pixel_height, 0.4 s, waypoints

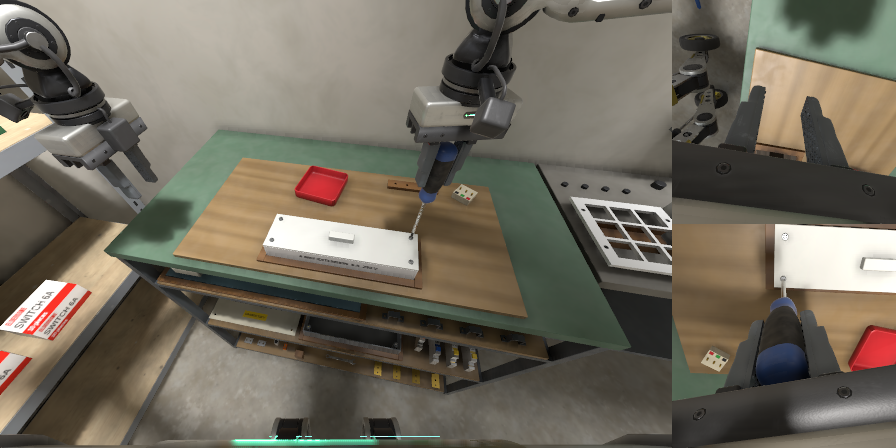R 149 239 292, 0 100 0, -100 0 -9, 29. L -339 281 324, 0 100 0, 19 0 98, 33. Base. Head 0 50. Camera 450, 0 77 64, 100 0 0

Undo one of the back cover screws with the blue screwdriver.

R435175211500603499471 L139183169 B500500500 E500500
